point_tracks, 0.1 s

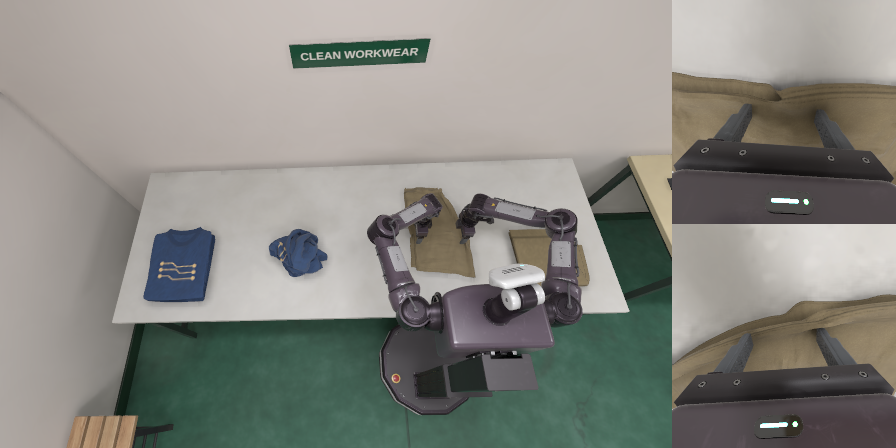R 589 41 1655, 4 43 90, -1 90 -43, 85. L 387 41 1664, 4 44 90, 2 -90 44, 84. Base. Camera 1554, -4 -44 -90
0: (467.5, 220.6, 1.547)
1: (458.4, 221.8, 1.678)
2: (461.6, 242.1, 1.632)
10: (421.1, 220.5, 1.556)
11: (415.7, 221.9, 1.686)
12: (417.6, 241.8, 1.641)
base: (0.000, 0.000, 0.000)

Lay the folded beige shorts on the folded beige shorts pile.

0: (467.4, 220.9, 1.549)
1: (458.2, 222.0, 1.680)
2: (461.4, 242.4, 1.634)
10: (421.0, 220.7, 1.558)
11: (415.6, 222.1, 1.688)
12: (417.5, 242.0, 1.643)
